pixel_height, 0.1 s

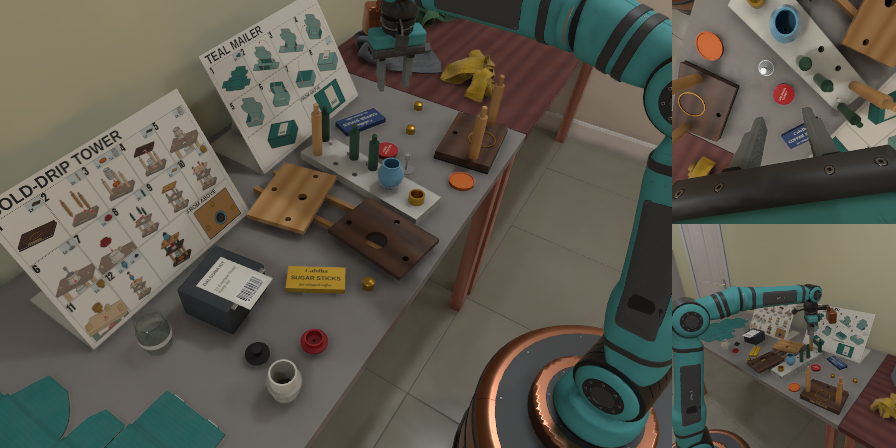R 124 601 1008, 1 100 0, -97 1 -23, 44. Camera 821, 0 72 70, 100 0 0

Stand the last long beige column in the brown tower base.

R359083215500500501500
